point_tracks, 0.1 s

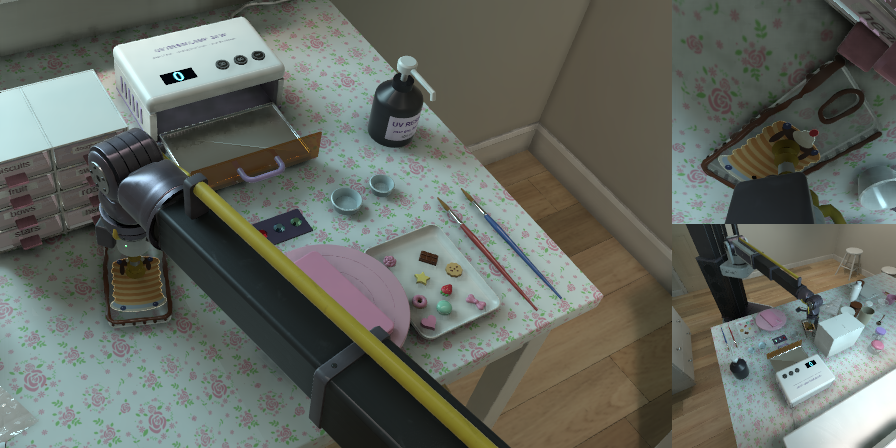R -256 61 1035, -14 65 75, 23 -71 66, 0. Camera 856, 14 -65 -75
0: (129.7, 208.1, 0.946)
1: (131.5, 276.4, 1.029)
2: (137.8, 264.7, 1.042)

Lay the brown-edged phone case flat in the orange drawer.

0: (132.3, 210.8, 0.940)
1: (134.0, 279.3, 1.023)
2: (140.2, 267.5, 1.036)
